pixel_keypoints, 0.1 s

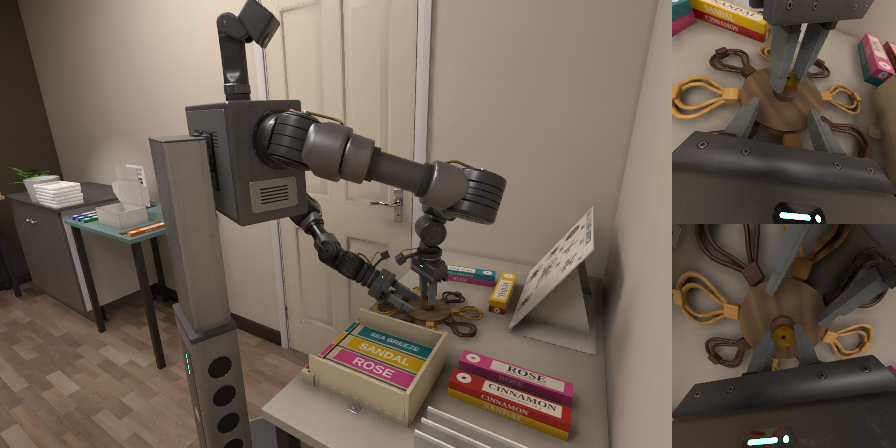R 266 215 1066, 4 95 30, -37 -27 89, 28. L 221 230 1088, 85 49 -20, -37 29 -88, 66. Base. Camera 1423, -4 -95 -30

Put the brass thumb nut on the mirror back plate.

R591553500596616496584603505 L538584502570627503576606503 B500500500
